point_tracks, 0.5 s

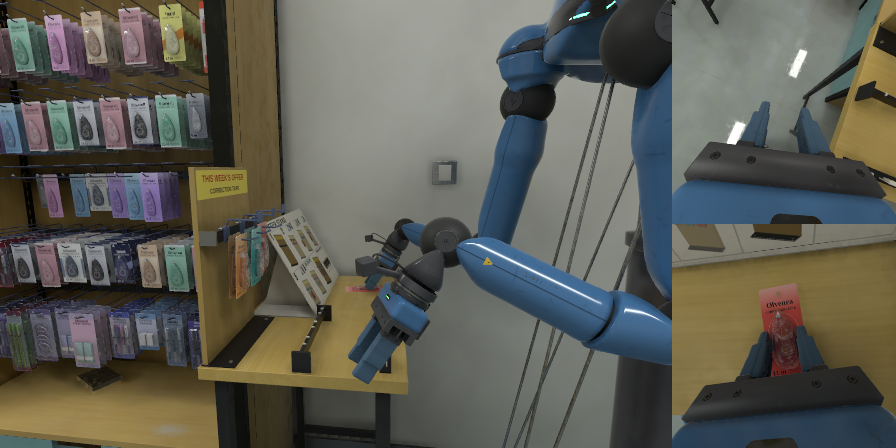R 116 206 1265, -52 84 14, 4 -14 99, 36. L 39 212 561, -55 83 7, -9 -14 99, 40. Base. Camera 410, -2 -99 -14
0: (387.8, 253.9, 1.248)
1: (369.2, 285.4, 1.238)
2: (368.4, 280.4, 1.293)
10: (405.2, 298.1, 0.553)
11: (357.7, 352.7, 0.591)
12: (363.9, 373.0, 0.532)
base: (0.000, 0.000, 0.000)

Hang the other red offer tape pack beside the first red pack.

0: (386.3, 247.1, 1.240)
1: (366.0, 276.0, 1.251)
2: (365.8, 274.2, 1.271)
10: (405.2, 298.1, 0.553)
11: (357.7, 352.7, 0.591)
12: (363.9, 373.0, 0.531)
